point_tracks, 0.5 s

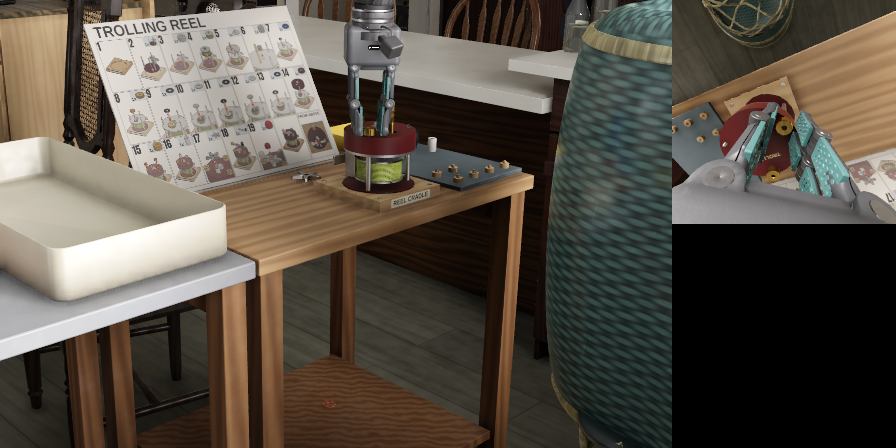R 52 -160 1511, -2 94 34, -100 2 -9, 27. Camera 473, 1 -95 -33
0: (371.0, 41.8, 1.470)
1: (383.8, 119.5, 1.513)
2: (353.8, 119.7, 1.508)

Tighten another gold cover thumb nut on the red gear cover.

0: (370.5, 41.9, 1.472)
1: (374.2, 118.3, 1.521)
2: (362.8, 121.3, 1.500)
